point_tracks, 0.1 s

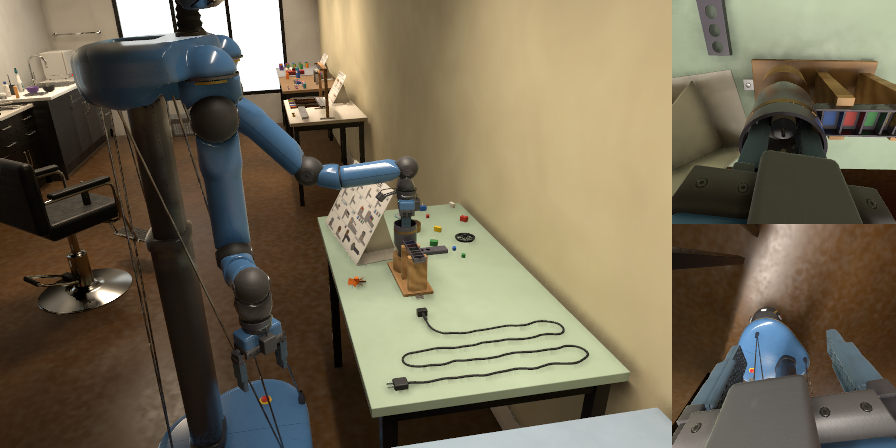R -162 329 1138, 5 92 40, -73 31 -62, 94. L 237 23 1748, 4 92 40, -3 40 -92, 32. Base. Camera 886, -5 -92 -40
0: (255.9, 326.5, 1.090)
1: (282.1, 359.6, 1.173)
2: (240.3, 384.6, 1.103)
10: (405.1, 196.7, 1.701)
11: (405.2, 232.9, 1.725)
12: (403.8, 226.7, 1.772)
base: (0.000, 0.000, 0.000)

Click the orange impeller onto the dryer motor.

0: (256.0, 326.5, 1.090)
1: (282.2, 359.6, 1.173)
2: (240.3, 384.6, 1.103)
10: (405.3, 191.7, 1.694)
11: (405.3, 228.1, 1.718)
12: (403.9, 222.0, 1.765)
